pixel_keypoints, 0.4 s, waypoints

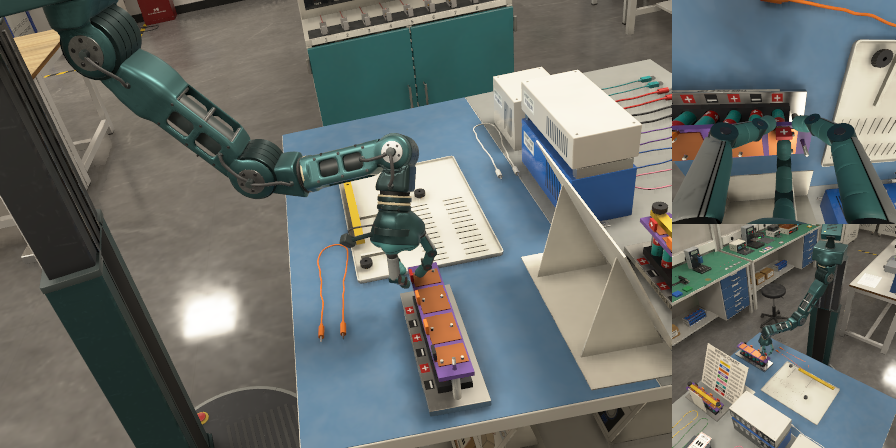R 137 94 1187, 25 73 63, 38 -67 63, 24, tips 0 -20 153, 17 10 153, -18 10 152. Base. Camera 880, -18 -80 -57

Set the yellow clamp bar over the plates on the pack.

R559477483572562482580533484t500498500i502501500m498501501
